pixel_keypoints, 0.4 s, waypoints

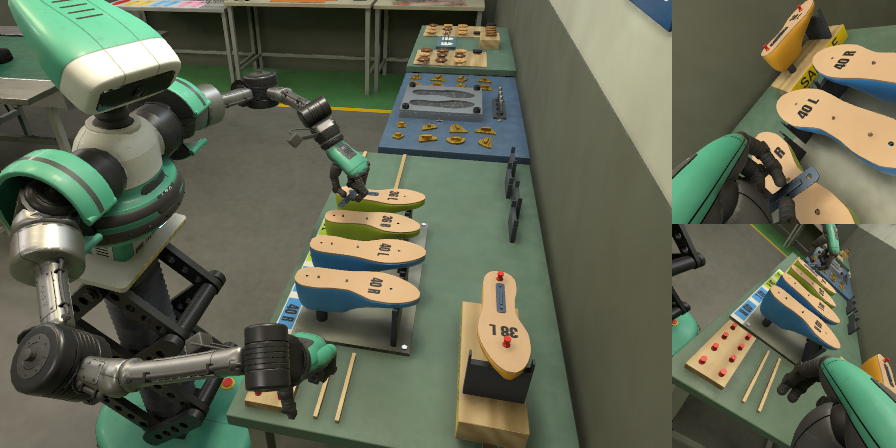R -54 249 751, 5 82 56, 27 -55 79, 58, tips 15 10 124, 24 83 125, 6 83 125, -10 40 66, -21 39 60. L 32 -59 1202, 2 83 56, -83 -30 48, 4, tips 18 -33 106, 19 -60 108, 6 -45 63, -10 -43 56, -22 -42 51. Base. Camera 802, -3 -83 -56

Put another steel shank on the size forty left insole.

R456663500t500499500i500500500m500500500r500500500l501500500 L510412466509478468513483467t500491495i501509496m500500500r500500500l500500500 B500500500
